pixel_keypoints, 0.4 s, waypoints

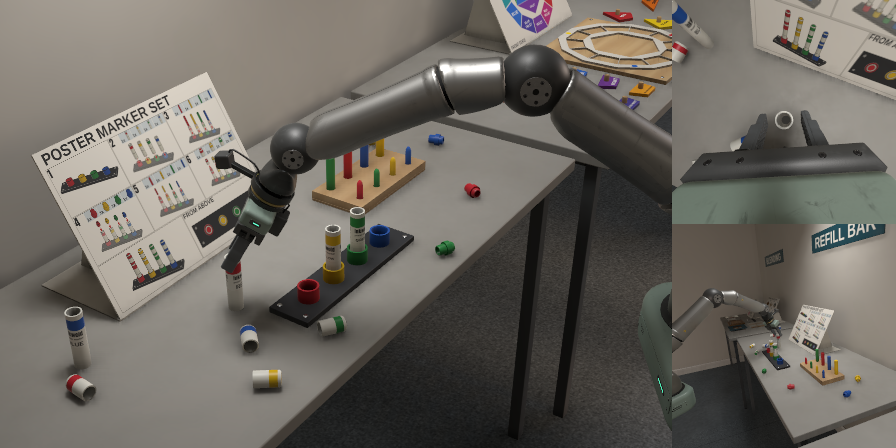R -166 49 1554, -47 73 50, 13 -50 86, 48. Base. Camera 1712, -1 -86 -51

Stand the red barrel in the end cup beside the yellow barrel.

R430464501395552512399538490 B500500500
